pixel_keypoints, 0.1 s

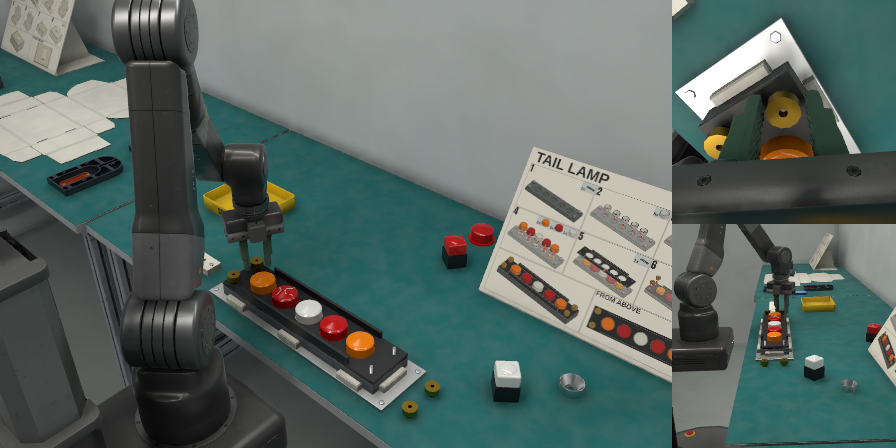R -159 76 1418, 2 83 56, 95 -19 25, 32. Base. Camera 902, -2 -83 -55

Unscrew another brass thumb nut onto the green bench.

R416480500408552507433555493 B500500500
